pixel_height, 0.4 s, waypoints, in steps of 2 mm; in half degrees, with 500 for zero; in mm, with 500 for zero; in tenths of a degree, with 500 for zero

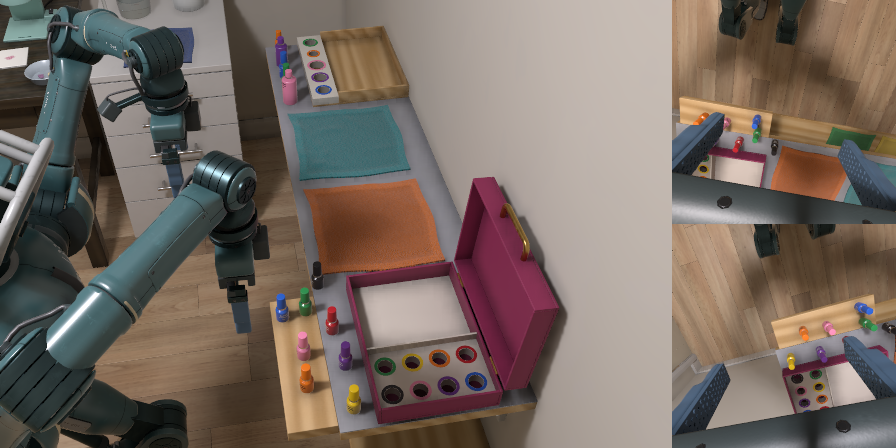R -138 786 658, 0 100 0, -13 0 99, 110. L -257 754 895, 0 100 0, -13 0 99, 110. Base. Camera 1910, 0 70 71, 100 1 0

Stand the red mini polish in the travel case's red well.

R241290562500500500500 L179165578500500500500 B567559517
